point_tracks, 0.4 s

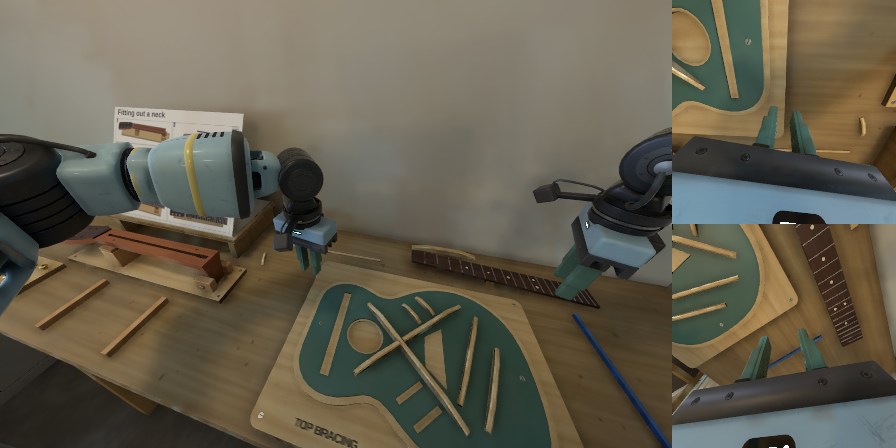R 383 95 376, 1 81 59, 58 -49 65, 39. L -54 90 481, 3 82 57, -88 -24 40, 19. Base. Camera 409, 0 -82 -57
0: (617.0, 221.9, 0.305)
1: (566.3, 292.3, 0.356)
2: (563.1, 269.1, 0.395)
10: (303.1, 218.5, 0.413)
11: (302.0, 262.3, 0.489)
12: (317.3, 268.0, 0.474)
base: (0.000, 0.000, 0.000)

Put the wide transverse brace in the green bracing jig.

0: (541.5, 214.7, 0.374)
1: (508.9, 271.8, 0.434)
2: (508.0, 251.1, 0.472)
10: (289.0, 201.1, 0.475)
11: (290.5, 243.5, 0.551)
12: (311.9, 240.9, 0.549)
